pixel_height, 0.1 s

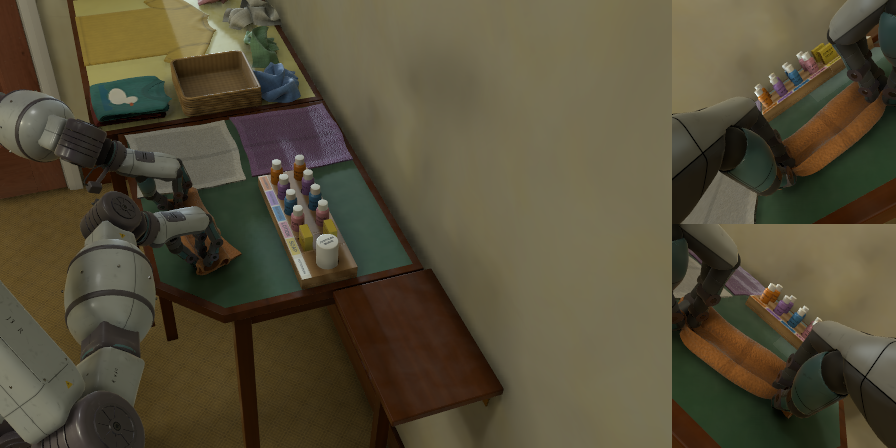R -243 1107 1090, 22 97 10, 80 -24 54, 0, tips 23 43 155, 31 63 155, 5 62 155. L -321 1108 1250, 22 97 11, -93 24 -29, 0, tips 22 -42 155, 30 -62 155, 6 -62 154. Base. Camera 1134, 2 68 73, 100 -3 0

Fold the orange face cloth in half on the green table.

R201253030t501526491i499487495m501492496 L175201029500500499500t502476492i499514494m500506497 B500500500
